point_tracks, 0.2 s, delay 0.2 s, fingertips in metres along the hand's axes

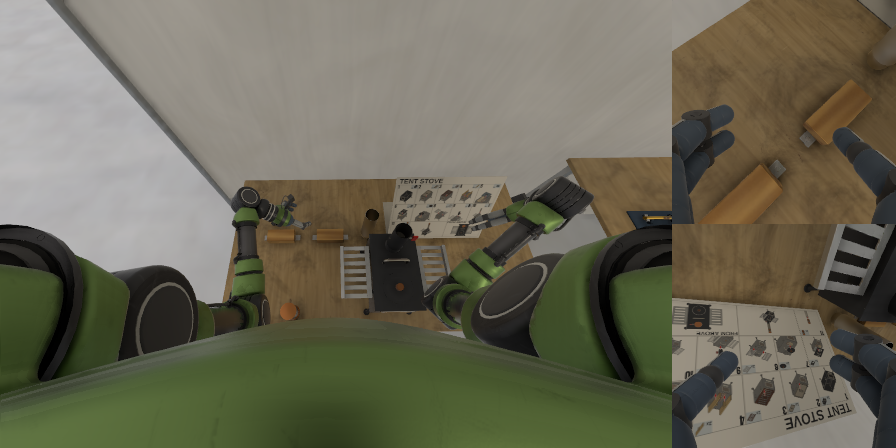R 482 -4 730, -38 29 88, -89 14 -43, 76, tips 0 -47 145, 12 46 147, -12 46 147. L -143 -34 891, 43 -4 90, 69 66 -30, 81, tips 0 50 145, 12 -49 147, -12 -49 147. Base. Head 0 66. Camera 969, 0 -41 -91
0: (524.6, 209.0, 0.624)
1: (491.7, 219.6, 0.750)
2: (474.0, 223.8, 0.709)
3 thumb: (0.000, -0.047, 0.145)
4 index: (0.012, 0.046, 0.147)
5 middle: (-0.012, 0.046, 0.147)
10: (279.4, 214.6, 0.783)
11: (307.4, 222.9, 0.876)
12: (291.0, 206.3, 0.906)
13 thumb: (0.000, 0.050, 0.145)
14 index: (0.012, -0.049, 0.147)
15 middle: (-0.012, -0.049, 0.147)
base: (0.000, 0.000, 0.000)
head: (0.001, 1.149)

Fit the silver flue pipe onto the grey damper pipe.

0: (524.6, 209.0, 0.624)
1: (491.8, 219.6, 0.751)
2: (474.0, 223.7, 0.709)
10: (302.6, 221.7, 0.826)
11: (335.2, 230.1, 0.864)
12: (327.2, 208.0, 0.904)
